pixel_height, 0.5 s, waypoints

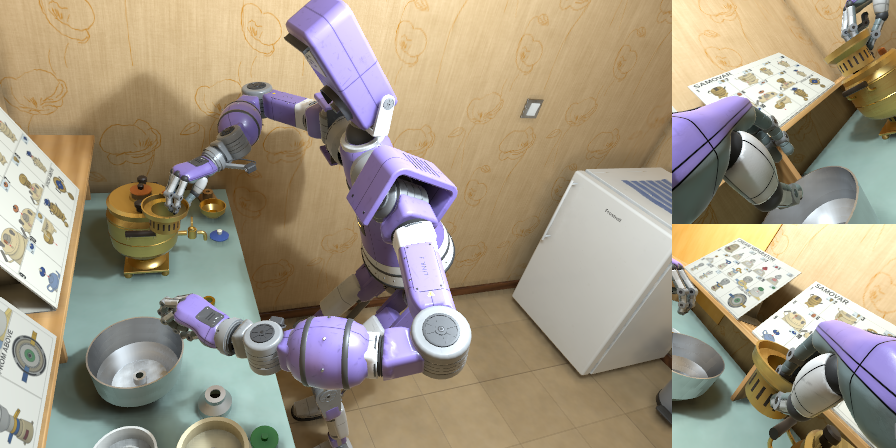R -276 639 921, -31 85 -43, -50 -52 -69, 2, tips 15 38 124, 24 55 125, 7 55 125, -10 43 55. L -197 708 630, -58 77 28, 69 64 -34, 34, tips 15 -23 124, 24 -71 125, 6 -71 125, -10 -40 66. Base. Camera 909, 9 56 83, 99 -16 0

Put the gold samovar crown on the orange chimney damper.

R157167320504511497498t501514495i499494498m499492496r500500500 L177323202500500500499t500500500i500500500m500499500r500500500 B500500500
